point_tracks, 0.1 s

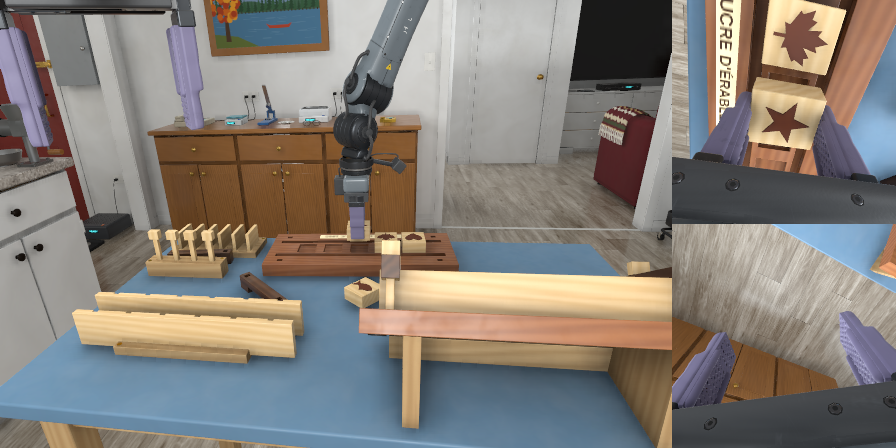R -162 -79 317, 5 93 37, 89 -21 41, 94. L 48 8 910, 5 93 37, -9 37 -92, 53. Base. Camera 1263, -5 -93 -37
0: (76.5, -70.3, 0.273)
1: (30.2, 127.1, 0.294)
2: (197.1, 111.0, 0.341)
10: (355.6, 172.5, 0.866)
11: (356.5, 233.2, 0.876)
12: (357.8, 220.3, 0.944)
base: (0.000, 0.000, 0.000)

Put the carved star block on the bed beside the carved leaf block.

0: (76.9, -70.8, 0.273)
1: (30.7, 126.9, 0.293)
2: (197.7, 110.8, 0.341)
10: (356.1, 178.3, 0.869)
11: (357.0, 237.7, 0.884)
12: (358.2, 226.3, 0.943)
